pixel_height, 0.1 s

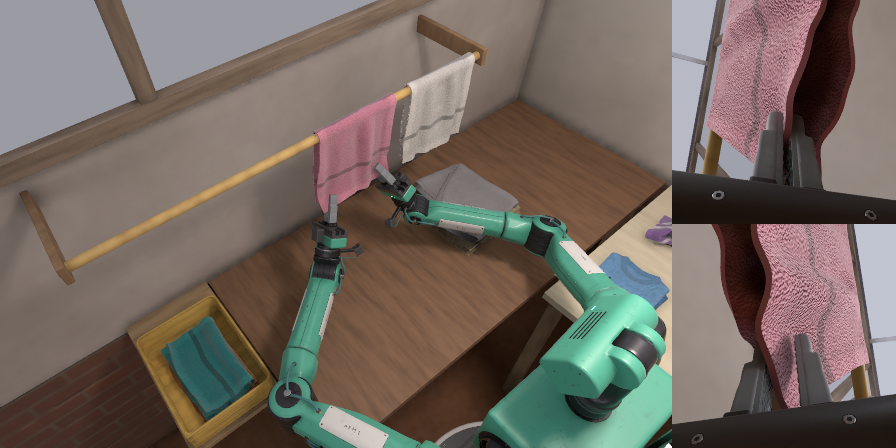R 73 908 975, -59 -80 6, 54 -45 -71, 18. L -49 916 869, 11 -80 59, -53 45 72, 3. Base. Camera 1258, -3 76 65, 100 4 0

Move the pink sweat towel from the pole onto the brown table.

R378168349 L333200341500500500497 B500500500
